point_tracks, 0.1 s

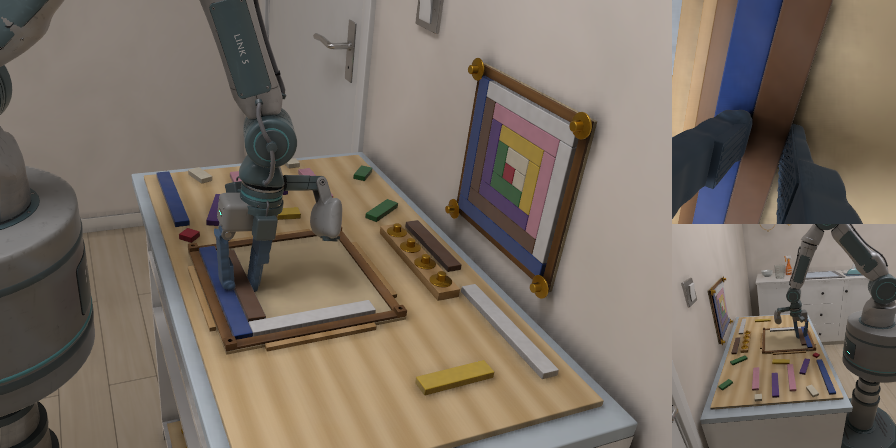R -139 91 1079, -17 88 44, 91 -2 40, 26. Base. Camera 1446, 6 -87 -49
0: (257.7, 213.4, 1.026)
1: (234.5, 280.5, 1.070)
2: (262.1, 278.8, 1.088)
base: (0.000, 0.000, 0.000)

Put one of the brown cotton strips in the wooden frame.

0: (257.1, 213.8, 1.025)
1: (230.7, 281.1, 1.067)
2: (264.5, 279.2, 1.089)
